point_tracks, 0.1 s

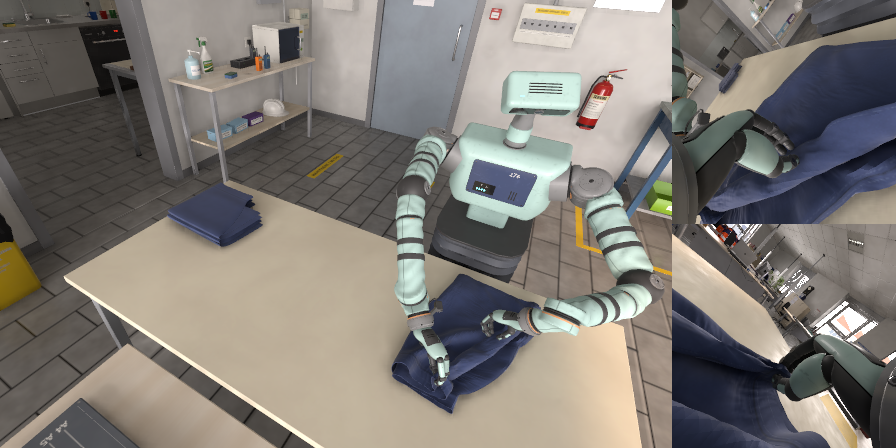R 241 363 820, 7 97 24, 27 21 -94, 3, tips 14 36 101, 17 49 103, 3 54 104. L 433 299 929, -5 80 60, 74 43 -52, 9, tips 13 -30 104, 18 -50 105, 3 -53 105. Base. Camera 811, 5 -80 -60
0: (436.0, 330.1, 0.791)
1: (433.2, 372.0, 0.830)
2: (438.3, 378.0, 0.809)
3: (0.014, 0.036, 0.101)
4: (0.017, 0.049, 0.103)
5: (0.003, 0.054, 0.104)
10: (510.2, 304.4, 0.857)
11: (499.9, 336.7, 0.922)
12: (489.4, 330.3, 0.937)
13: (0.013, -0.030, 0.104)
14: (0.018, -0.050, 0.105)
15: (0.003, -0.053, 0.105)
base: (0.000, 0.000, 0.000)

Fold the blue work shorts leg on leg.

0: (436.0, 330.2, 0.791)
1: (433.5, 372.4, 0.829)
2: (438.0, 377.7, 0.810)
3: (0.016, 0.050, 0.094)
4: (0.017, 0.037, 0.099)
5: (0.003, 0.047, 0.102)
10: (510.1, 304.5, 0.857)
11: (500.5, 337.2, 0.921)
12: (488.6, 330.0, 0.938)
13: (0.013, -0.027, 0.105)
14: (0.018, -0.052, 0.105)
15: (0.003, -0.052, 0.105)
